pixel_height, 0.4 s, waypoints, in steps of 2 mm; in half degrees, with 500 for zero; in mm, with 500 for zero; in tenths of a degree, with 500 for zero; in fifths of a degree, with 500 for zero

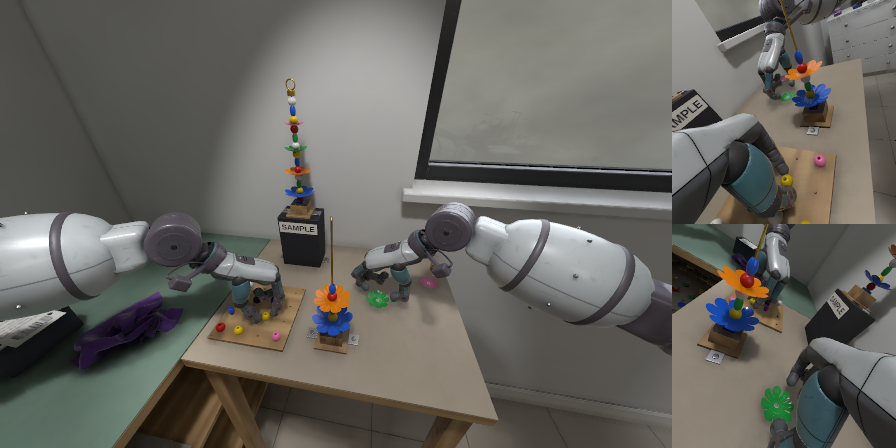R 113 445 415, 0 100 1, -90 0 44, 34, tips 24 21 139, 23 96 140, 9 55 93. L -166 442 354, 7 99 -12, -86 0 -50, 8, tips 22 -38 153, 23 -77 155, 9 -55 93. Base. Head 10 30. Camera 1270, 0 50 87, 100 0 0

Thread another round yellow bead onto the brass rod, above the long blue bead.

R378292413500500500501t500500500i500500500m500500500 L265311414500500500492t500496499i501507499m500500499 B500500500
